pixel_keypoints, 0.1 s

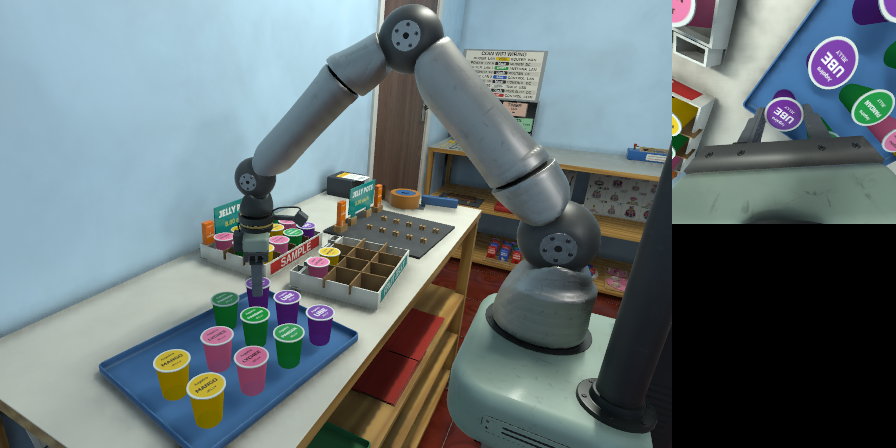R -161 121 894, -4 93 35, 13 36 -93, 53. Base. Camera 1262, 4 -93 -35

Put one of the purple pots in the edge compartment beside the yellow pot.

R420490493422563487421583500 B500500500
